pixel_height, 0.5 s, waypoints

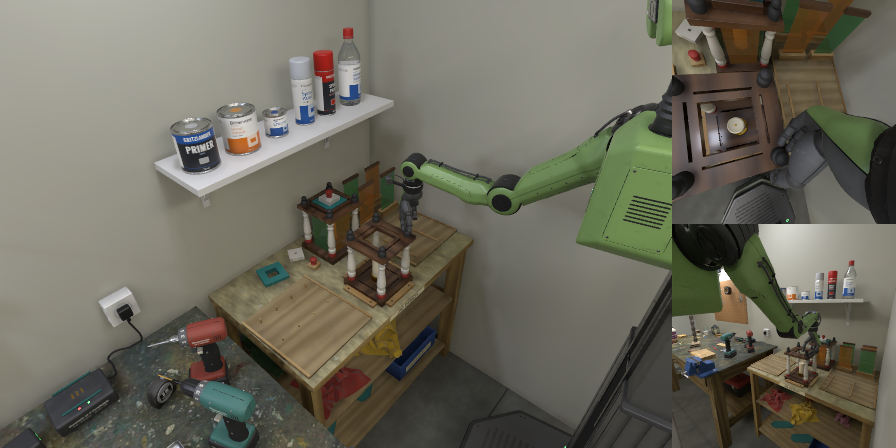R 199 830 1112, 3 83 -56, -2 56 83, 37, tips 15 21 124, 24 73 125, 6 73 125, -10 41 66. Base. Camera 1067, -3 58 81, 100 5 0

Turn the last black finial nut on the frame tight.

R406228237498368499501t500500500i500501500m500500500r500500500 B500500500
